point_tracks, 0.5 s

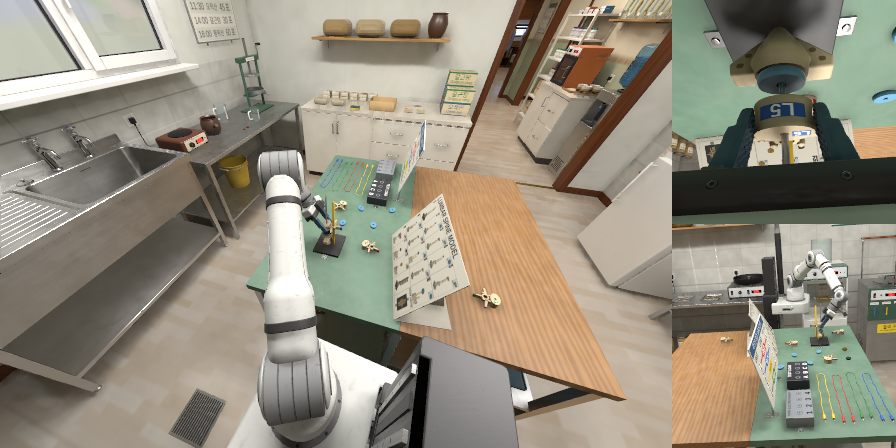R -40 4 962, 56 72 42, 31 -64 70, 50. Base. Head -68 43. Camera 777, 0 -74 -68
0: (308.8, 202.8, 0.912)
1: (322.8, 229.3, 0.938)
2: (328.3, 218.8, 0.987)
base: (0.000, 0.000, 0.000)
head: (-1.184, 0.743)

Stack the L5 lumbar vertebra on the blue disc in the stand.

0: (309.2, 207.0, 0.926)
1: (323.4, 232.3, 0.956)
2: (328.1, 223.2, 0.998)
